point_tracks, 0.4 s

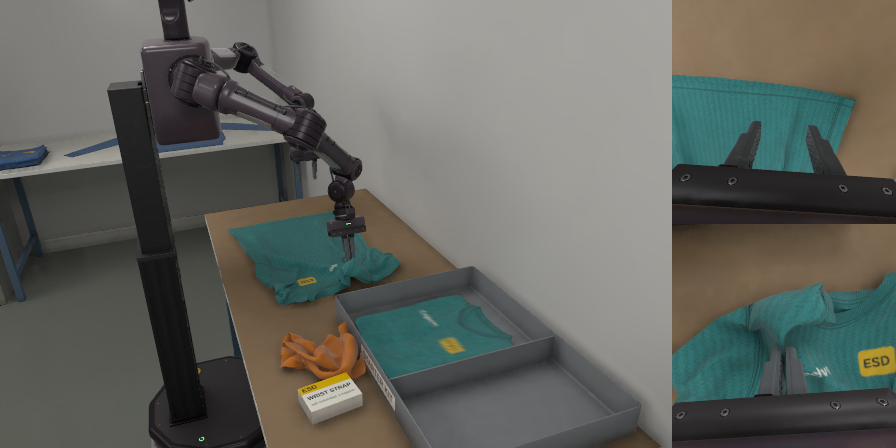R 45 102 1675, 14 98 12, -95 17 -28, 4. L -112 -182 2094, 5 91 40, 95 -17 27, 50. Base. Camera 1645, -5 -91 -40
0: (344.2, 217.9, 1.660)
1: (353.0, 255.3, 1.678)
2: (345.8, 256.7, 1.671)
10: (303.9, 146.0, 2.046)
11: (314.7, 174.8, 2.104)
12: (297.4, 177.4, 2.084)
base: (0.000, 0.000, 0.000)

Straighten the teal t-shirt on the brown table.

0: (344.8, 227.0, 1.672)
1: (352.0, 263.7, 1.698)
2: (346.0, 264.9, 1.693)
10: (303.9, 146.0, 2.046)
11: (314.7, 174.8, 2.104)
12: (297.4, 177.4, 2.085)
